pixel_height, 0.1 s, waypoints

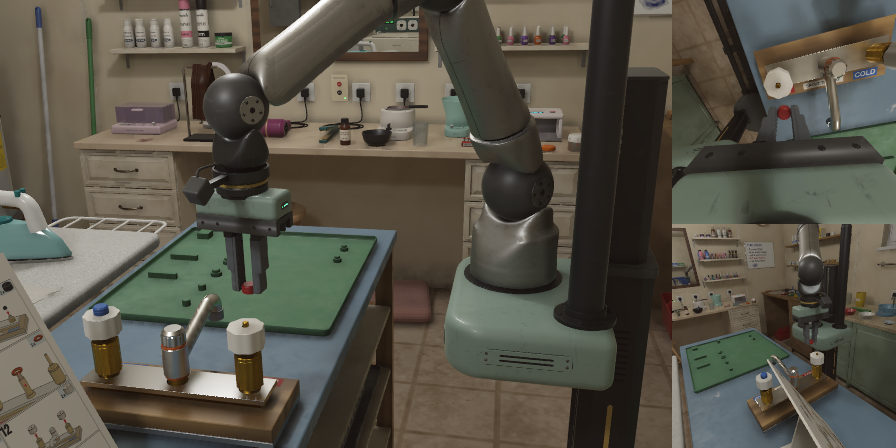R -121 354 834, 0 100 0, -93 0 36, 19. Base. Camera 538, -1 32 95, 100 3 0

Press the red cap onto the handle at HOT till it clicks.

R242286190499499500492 B500500500
